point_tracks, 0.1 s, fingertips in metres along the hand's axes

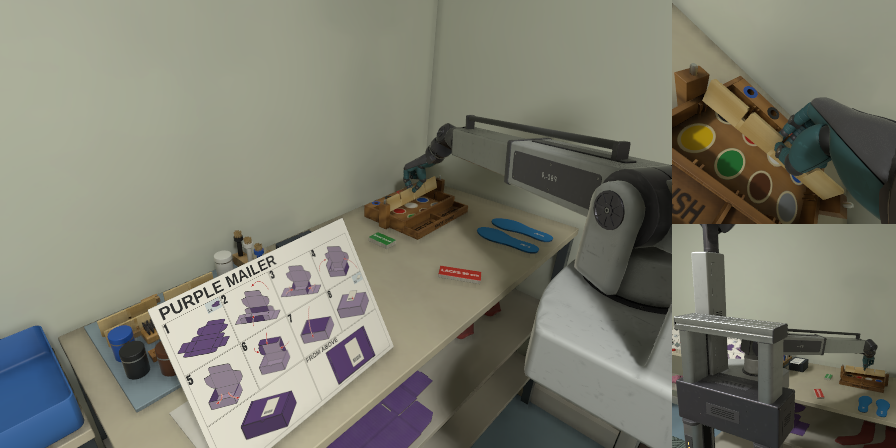R 267 -119 1492, 2 89 46, -75 -29 59, 0, tips 17 45 118, 22 59 121, 4 58 120, -9 31 78, -18 32 70. Base. Camera 675, -2 -89 -46
0: (414.7, 155.0, 1.436)
1: (415.1, 189.2, 1.486)
2: (410.1, 187.8, 1.498)
3 thumb: (0.017, 0.045, 0.118)
4 index: (0.022, 0.059, 0.121)
5 middle: (0.004, 0.058, 0.120)
6 ring: (-0.009, 0.031, 0.078)
7 little: (-0.018, 0.032, 0.070)
base: (0.000, 0.000, 0.000)

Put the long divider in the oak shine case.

0: (414.5, 156.7, 1.438)
1: (414.8, 190.8, 1.488)
2: (409.8, 189.4, 1.499)
3 thumb: (0.019, 0.060, 0.109)
4 index: (0.021, 0.051, 0.119)
5 middle: (0.004, 0.051, 0.117)
7 little: (-0.018, 0.033, 0.070)
